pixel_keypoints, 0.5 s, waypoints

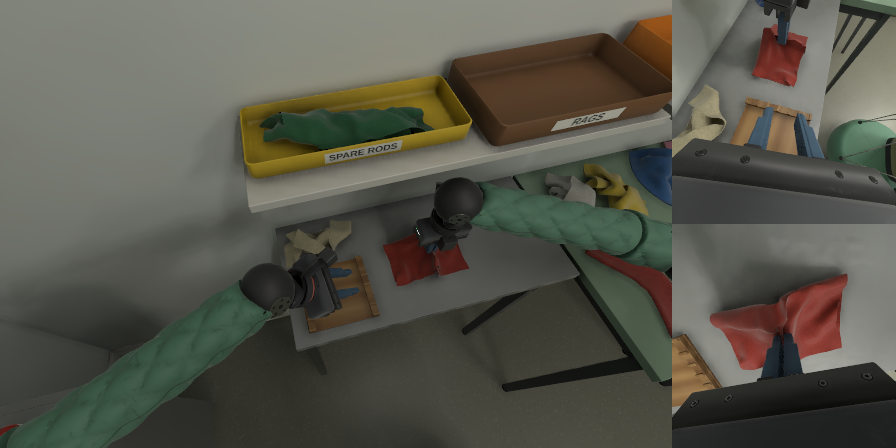R 234 57 776, 2 48 88, 98 -18 8, 3. L 27 123 664, 66 8 75, 35 85 -39, 31. Base. Camera 748, -3 -52 -85

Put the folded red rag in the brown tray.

R680504232630538271637538277 L466626430517624439506589437 B500500500
